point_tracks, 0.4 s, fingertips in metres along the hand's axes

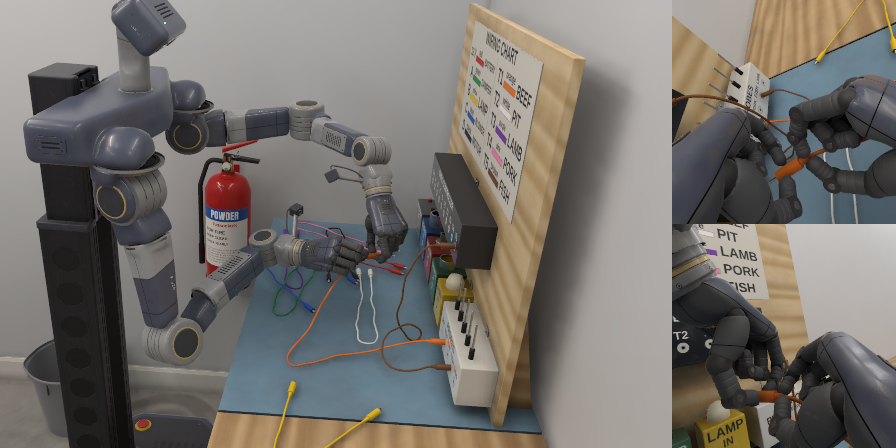R 68 77 1342, 93 32 18, 27 -26 -93, 0, tips 18 36 106, 20 53 109, 6 44 67, -10 41 59, -21 39 54. L 89 78 1357, -8 90 44, -37 -43 82, 5, tips 18 -32 107, 19 -59 107, 7 -45 63, -10 -43 56, -21 -42 51. Base. Camera 786, 7 -91 -41
0: (314.3, 241.4, 1.321)
1: (365.0, 259.8, 1.352)
2: (367.9, 257.9, 1.333)
3 thumb: (0.018, 0.036, 0.106)
4 index: (0.020, 0.053, 0.109)
5 middle: (0.006, 0.044, 0.067)
6 ring: (-0.010, 0.041, 0.059)
7 little: (-0.021, 0.039, 0.054)
10: (381.9, 208.7, 1.305)
11: (373.3, 255.9, 1.368)
12: (378.1, 261.4, 1.347)
13 thumb: (0.018, -0.032, 0.107)
14 index: (0.019, -0.059, 0.107)
15 middle: (0.007, -0.045, 0.063)
16 ring: (-0.010, -0.043, 0.056)
17 little: (-0.021, -0.042, 0.051)
base: (0.000, 0.000, 0.000)

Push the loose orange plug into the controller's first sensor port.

0: (314.3, 241.2, 1.321)
1: (365.0, 259.7, 1.352)
2: (367.9, 257.8, 1.333)
3 thumb: (0.019, 0.046, 0.101)
4 index: (0.021, 0.042, 0.102)
5 middle: (0.006, 0.044, 0.063)
6 ring: (-0.010, 0.042, 0.056)
7 little: (-0.021, 0.041, 0.051)
10: (382.2, 206.0, 1.303)
11: (373.1, 252.8, 1.368)
12: (378.9, 259.4, 1.343)
13 thumb: (0.017, -0.029, 0.107)
14 index: (0.018, -0.064, 0.107)
15 middle: (0.006, -0.044, 0.072)
16 ring: (-0.010, -0.041, 0.062)
17 little: (-0.022, -0.039, 0.058)
